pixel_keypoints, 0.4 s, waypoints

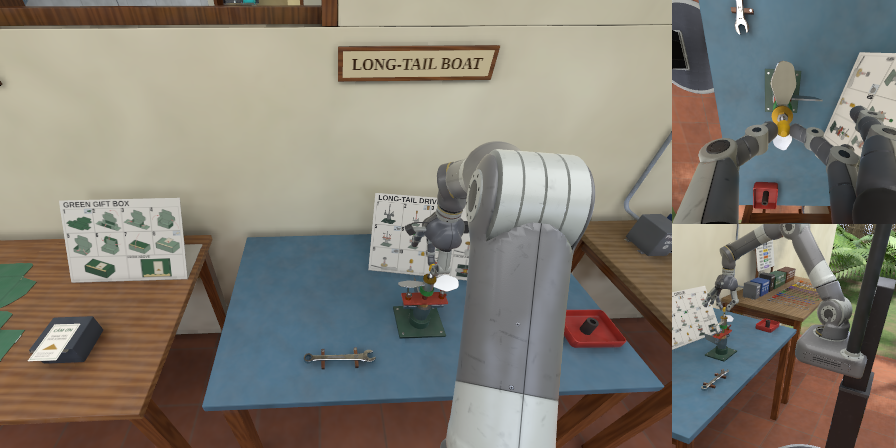R 275 114 903, 0 77 64, -5 -64 77, 14, tips 0 -20 175, 30 95 176, 0 17 177, -30 94 176. Base. Camera 928, 0 -78 -63

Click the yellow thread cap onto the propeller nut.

R604513500597563507594556495t500518492i500502499m500473488r500503499 B500500500
